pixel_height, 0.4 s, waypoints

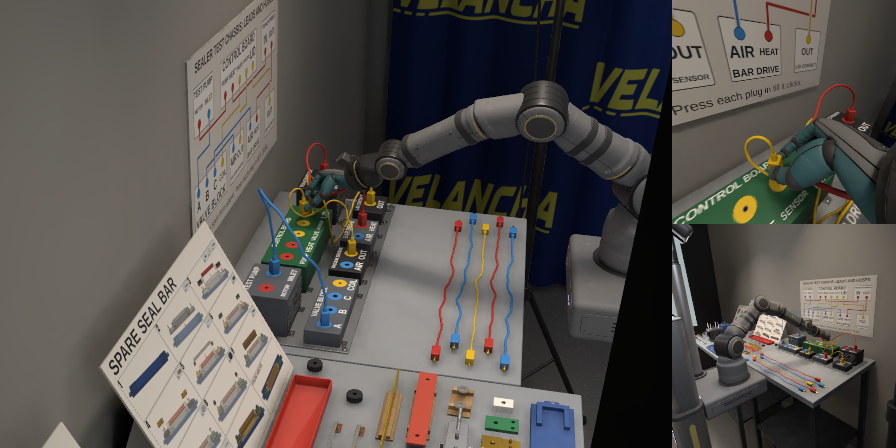R -32 860 1821, -67 71 -24, -33 0 94, 3, tips 11 28 104, 13 49 106, 6 38 53. Base. Camera 969, 2 44 90, 100 -3 0

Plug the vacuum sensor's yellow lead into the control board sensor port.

R306205102494500506497t504522491i505477489m500500500 B500500500
